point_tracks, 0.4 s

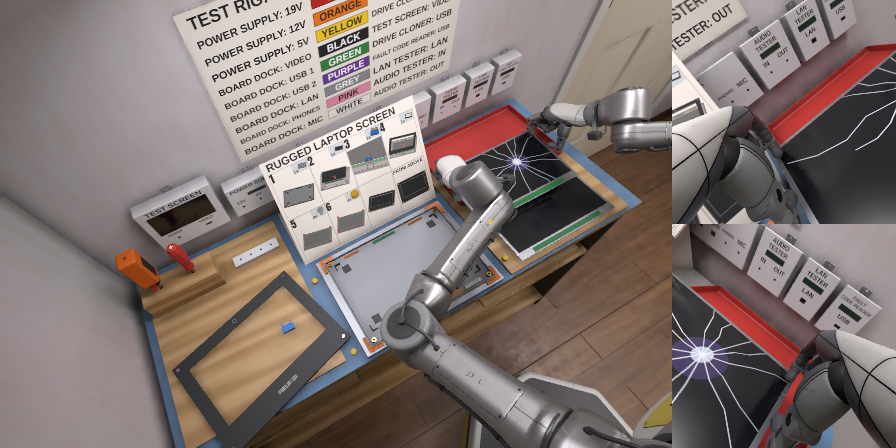R 578 -237 1087, -5 47 88, -64 -69 34, 27, tips 15 21 122, 17 80 124, 6 47 80, -11 43 71. L 311 -107 1039, 15 38 91, 27 87 -41, 27, tips 15 -21 122, 17 -80 124, 7 -47 80, -11 -44 72. Base. Camera 1726, -10 -52 -85
0: (563.3, 108.1, 0.982)
1: (545.8, 144.5, 1.079)
2: (532.3, 134.3, 1.095)
3: (0.015, 0.021, 0.122)
4: (0.017, 0.080, 0.124)
5: (0.006, 0.047, 0.080)
6: (-0.011, 0.043, 0.071)
10: (456.3, 160.0, 0.929)
11: (453.5, 190.8, 1.029)
12: (446.6, 176.5, 1.048)
13: (0.015, -0.021, 0.122)
14: (0.017, -0.080, 0.124)
15: (0.007, -0.047, 0.080)
16: (-0.011, -0.044, 0.072)
base: (0.000, 0.000, 0.000)

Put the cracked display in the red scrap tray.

0: (551.1, 88.0, 1.026)
1: (533.2, 123.2, 1.126)
2: (524.6, 116.7, 1.137)
3: (0.016, 0.027, 0.121)
4: (0.017, 0.081, 0.123)
5: (0.006, 0.047, 0.079)
6: (-0.011, 0.043, 0.072)
10: (451.6, 135.2, 0.973)
11: (448.4, 164.5, 1.077)
12: (444.0, 155.5, 1.089)
13: (0.016, -0.028, 0.121)
